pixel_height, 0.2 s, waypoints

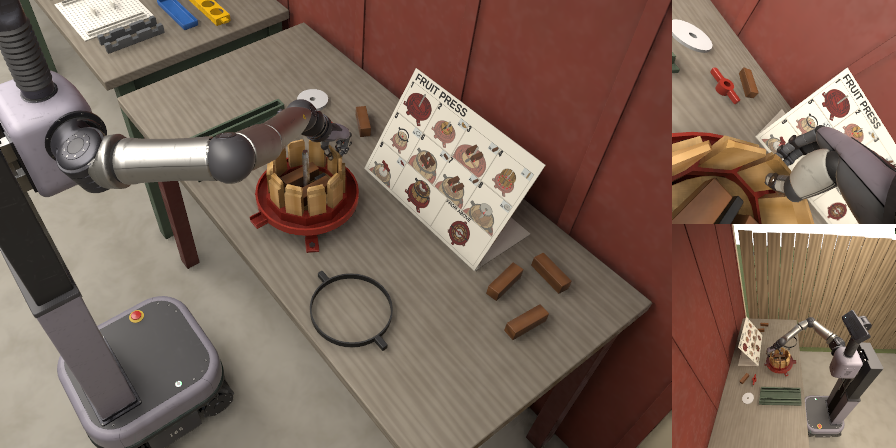R 0 1105 1154, 2 100 -2, 81 -1 59, 11, tips 12 26 104, 20 49 105, 5 49 105, -9 36 47. Base. Camera 1245, 0 77 64, 100 0 0

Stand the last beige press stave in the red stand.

R334153141500500500489t500501500i500500500m500500500r500500500 B500500500
